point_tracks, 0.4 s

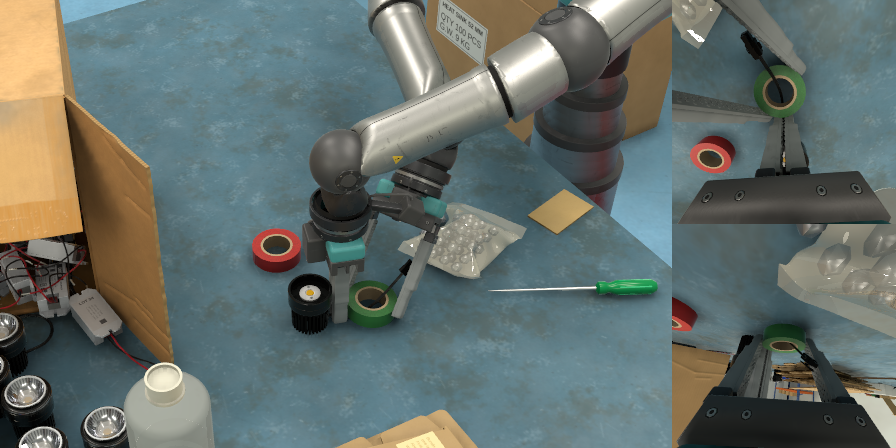R 45 88 1356, -36 93 4, 89 36 -29, 60. L 3 103 1351, -1 74 67, 22 66 -72, 2. Camera 1000, 2 -74 -67
0: (408.3, 203.6, 1.352)
1: (342.6, 283.6, 1.368)
2: (402.2, 308.5, 1.345)
10: (339.0, 235.1, 1.270)
11: (339.5, 314.9, 1.343)
12: (335.3, 301.6, 1.359)

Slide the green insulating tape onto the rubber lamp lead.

0: (407.4, 203.5, 1.352)
1: (337.8, 281.9, 1.370)
2: (405.5, 310.2, 1.343)
10: (339.1, 235.0, 1.270)
11: (339.4, 314.0, 1.344)
12: (335.7, 302.2, 1.358)
